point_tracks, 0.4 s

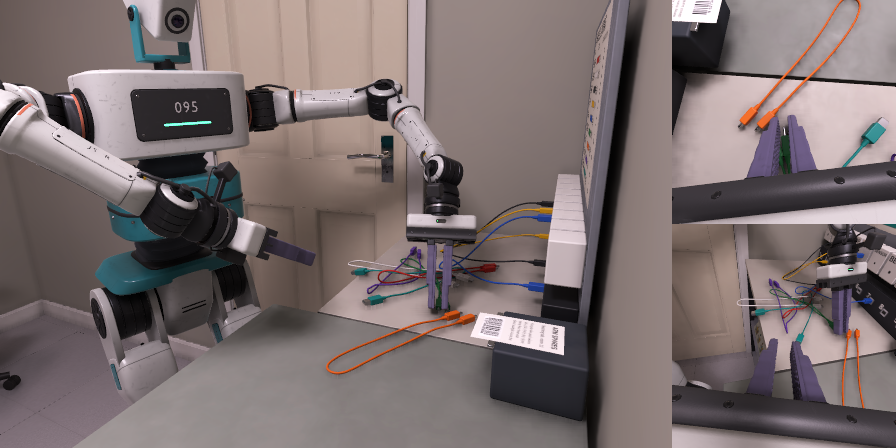R -61 57 780, 65 30 70, 68 17 -71, 19. L 191 147 813, -9 97 -22, -97 -4 24, 12. Base. Camera 1193, -4 -96 -27
0: (248.2, 236.6, 0.697)
1: (294.6, 252.5, 0.794)
2: (308.2, 257.4, 0.766)
10: (439.5, 238.9, 0.840)
11: (428.2, 301.0, 0.817)
12: (446.1, 302.4, 0.809)
base: (0.000, 0.000, 0.000)

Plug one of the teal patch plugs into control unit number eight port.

0: (248.2, 236.4, 0.697)
1: (294.6, 252.3, 0.794)
2: (308.2, 257.1, 0.766)
10: (439.6, 241.1, 0.841)
11: (431.7, 303.4, 0.817)
12: (442.9, 304.3, 0.812)
